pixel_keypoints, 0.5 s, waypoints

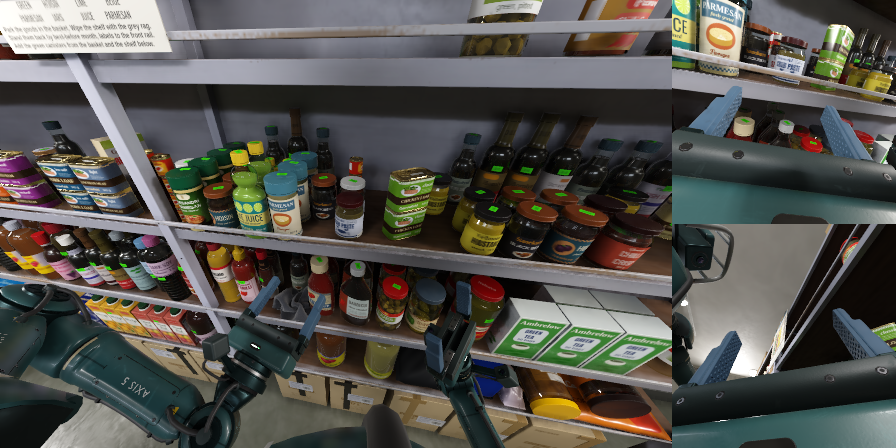R 183 144 361, -28 -83 -49, 67 -53 52, 105. L -74 128 418, 42 -68 61, 90 24 -35, 91. Base. Head 10 35. Camera 1440, 0 -82 -57

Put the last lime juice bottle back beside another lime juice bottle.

done
